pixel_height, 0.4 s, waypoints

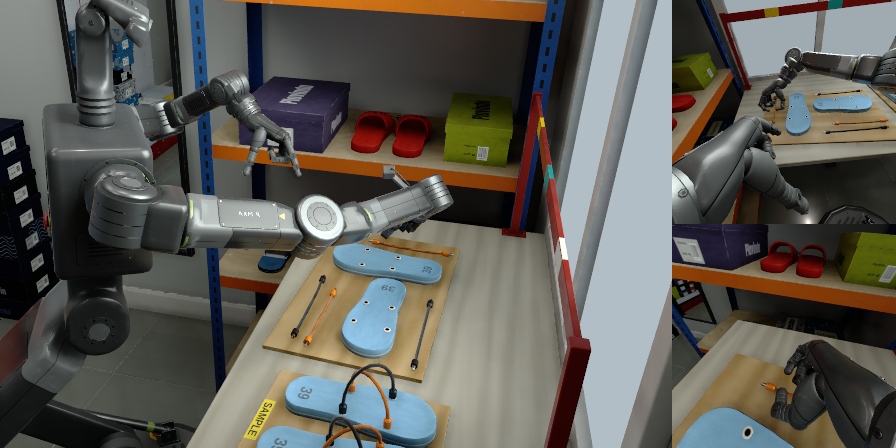R 137 719 1375, -50 85 16, 30 0 95, 11, tips 17 28 106, 18 65 108, 6 43 74, -10 40 66, -22 39 60. L -128 578 1389, 1 87 -50, -100 0 -2, 72, tips 15 12 123, 15 -105 124, 6 -43 74, -10 -40 66, -22 -39 59. Base. Camera 766, 1 45 89, 100 -3 0

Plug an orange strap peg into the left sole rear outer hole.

R374245003500500500500t500500500i500500500m500500501r500500500l500500500 Lt500500500i500500501m500500500r500500500l500500500 B500500500
